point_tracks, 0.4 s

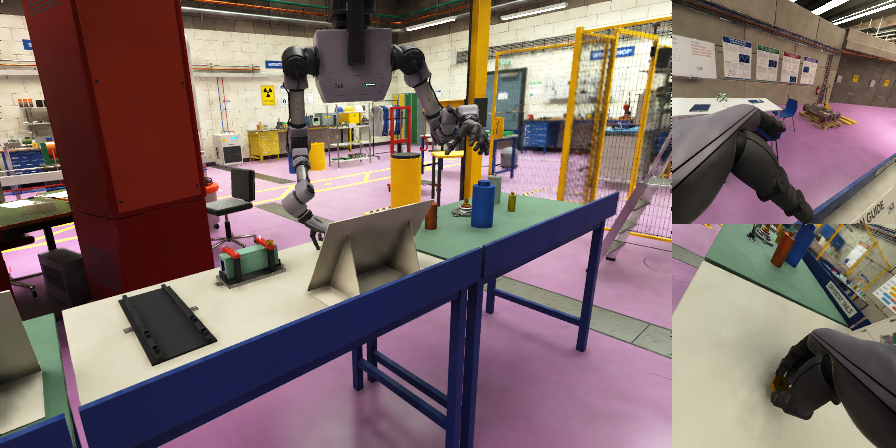R -56 93 1636, 5 96 28, 100 -7 6, 17, tips 15 30 124, 22 63 125, 5 60 125, -11 40 58, -27 38 53. L 392 -236 1252, -55 79 -26, -42 1 91, 96, tips 15 12 123, 26 -105 124, 5 -106 125, -16 -106 122, -40 -102 103. Base. Camera 569, -4 -96 -28
0: (319.6, 217.6, 1.603)
1: (316.9, 246.1, 1.635)
2: (325.8, 245.4, 1.637)
3: (0.015, 0.030, 0.124)
4: (0.022, 0.063, 0.125)
5: (0.005, 0.060, 0.125)
6: (-0.011, 0.040, 0.058)
7: (-0.027, 0.038, 0.053)
10: (477.0, 120.1, 1.284)
11: (447.1, 151.0, 1.305)
12: (473.2, 144.4, 1.200)
13: (0.015, 0.012, 0.123)
14: (0.026, -0.105, 0.124)
15: (0.005, -0.106, 0.125)
16: (-0.016, -0.106, 0.122)
17: (-0.040, -0.102, 0.103)
base: (0.000, 0.000, 0.000)

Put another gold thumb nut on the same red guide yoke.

0: (314.4, 202.6, 1.574)
1: (313.5, 231.6, 1.607)
2: (319.0, 231.2, 1.610)
3: (0.020, 0.063, 0.109)
4: (0.020, 0.045, 0.119)
5: (0.005, 0.044, 0.117)
6: (-0.012, 0.042, 0.056)
7: (-0.027, 0.039, 0.052)
10: (477.0, 120.2, 1.284)
11: (447.2, 151.0, 1.305)
12: (473.3, 144.5, 1.200)
